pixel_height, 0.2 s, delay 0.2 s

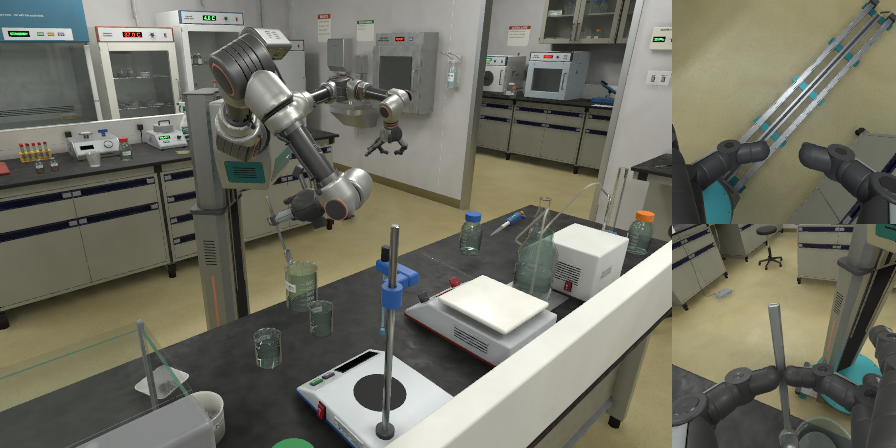R -151 397 1043, -80 44 40, 45 2 89, 2, tips 0 -12 129, 23 78 145, 0 7 130, -23 79 145. L 235 436 1911, 10 88 46, 98 0 -21, 22, tips 0 21 129, 23 -98 133, 0 -19 131, -23 -103 129. Base. Camera 653, 0 37 93, 100 0 0

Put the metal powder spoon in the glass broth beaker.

R286218242500503497498t500507496i500500500m500491494r500500500 L390153216500500500499t500501500i500496496m500500500r500501500 B500500500
